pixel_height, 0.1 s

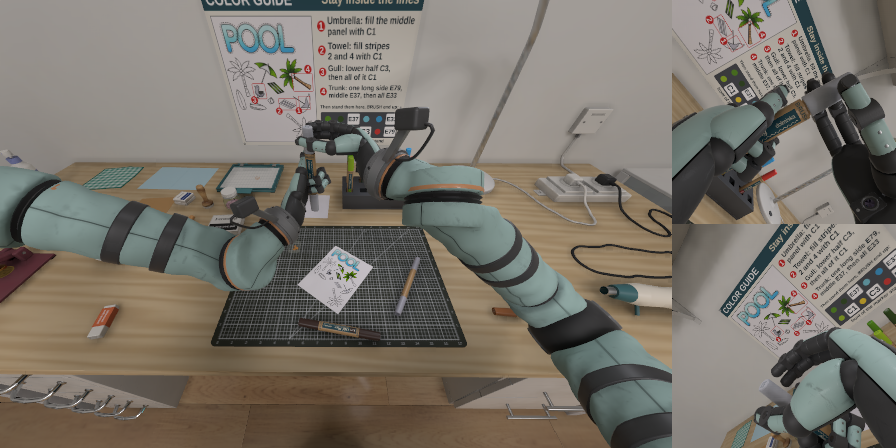R -39 133 322, -98 -6 21, 21 9 97, 31, tips 13 17 104, 20 62 105, 6 61 105. L 7 192 323, 92 -33 23, 22 -8 -97, 0, tips 54 -81 66, 20 -39 47, 5 -38 45. Base. Head 0 23. Camera 431, 0 69 72, 100 0 0

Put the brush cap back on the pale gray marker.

R308132302500500500501t500500500i500499499m500499500 L339171239500500500500t500500501i500496498m500495499 B500500500
